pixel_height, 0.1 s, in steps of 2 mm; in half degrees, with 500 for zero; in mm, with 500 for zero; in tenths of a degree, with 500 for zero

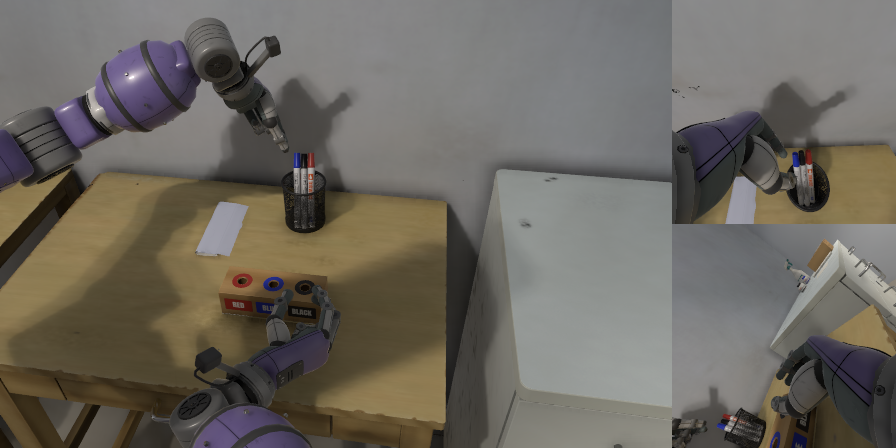R -50 587 553, -2 0 100, 100 5 2, 25, tips 15 27 124, 24 67 126, 6 66 125, -10 40 67. L -96 516 861, 44 88 -18, 14 -27 -95, 14, tips 15 -26 124, 15 -67 126, 7 -43 74, -10 -40 66. Base. Camera 1428, 0 63 77, 100 0 0

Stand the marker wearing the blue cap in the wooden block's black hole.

R302297420500500500501t500500500i500500500m500500500r500499500 L279130462492484501501t500500500i500500500m500500500r500500500 B500500500
